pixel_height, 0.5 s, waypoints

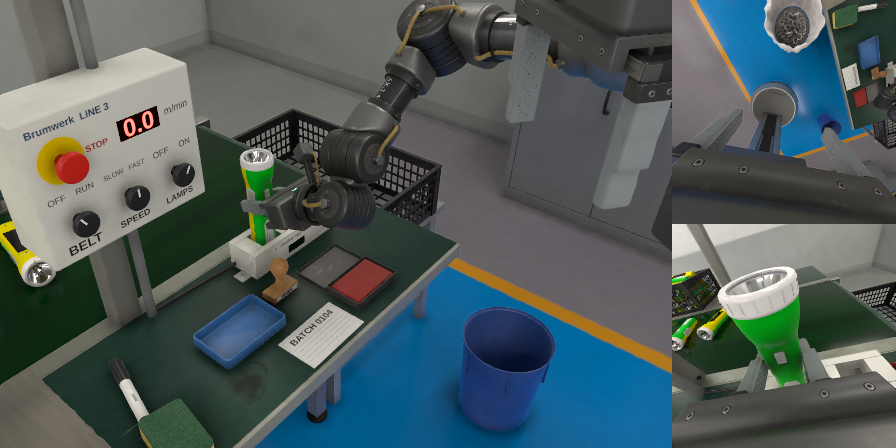R -136 603 902, -72 35 60, 64 0 77, 41. L 156 203 376, 0 100 0, -23 0 97, 110. Camera 731, 0 59 81, 100 0 0

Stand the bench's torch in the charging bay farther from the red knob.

R258202121500500500490 L563141528
